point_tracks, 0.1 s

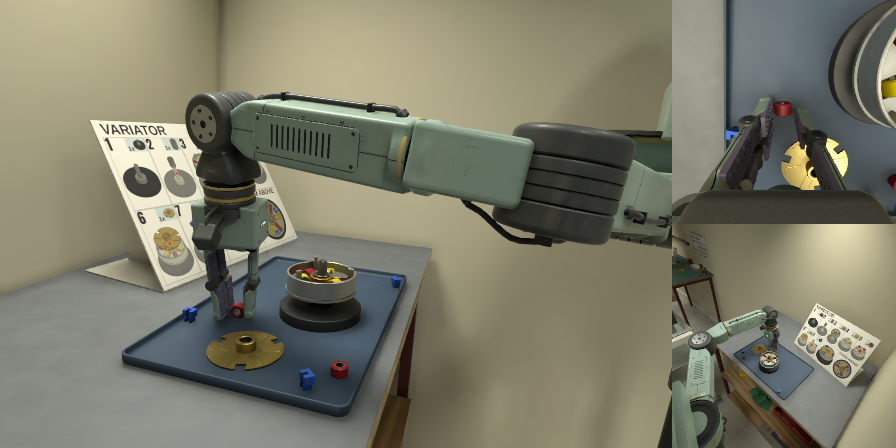R -138 109 592, -3 94 35, 99 9 -15, 25. Base. Camera 273, 5 -97 -22
0: (230.7, 220.0, 0.550)
1: (220.2, 299.6, 0.595)
2: (250.9, 303.3, 0.589)
base: (0.000, 0.000, 0.000)

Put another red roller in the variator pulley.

0: (236.0, 211.7, 0.553)
1: (220.7, 294.0, 0.590)
2: (253.6, 294.5, 0.594)
